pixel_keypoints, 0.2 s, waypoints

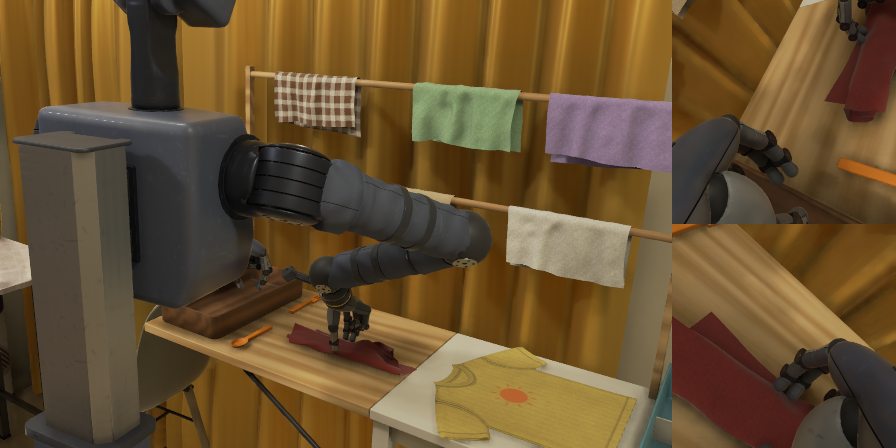R 15 257 1443, -3 96 29, 49 -24 84, 47, tips 15 16 124, 24 78 125, 7 78 125, -10 40 66, -22 39 59. L -204 141 1557, -4 96 28, -96 5 -29, 26, tips 15 -26 124, 24 -67 126, 6 -68 125, -10 -40 66, -21 -39 59. Base. Camera 680, 4 -96 -28

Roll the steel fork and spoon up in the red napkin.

R506605502497690499513669504t500500500i500500500m500501500r500500500l500500499 L414515500402589499424586501t500501500i500499500m501501501r500500499l500500500 B500500500
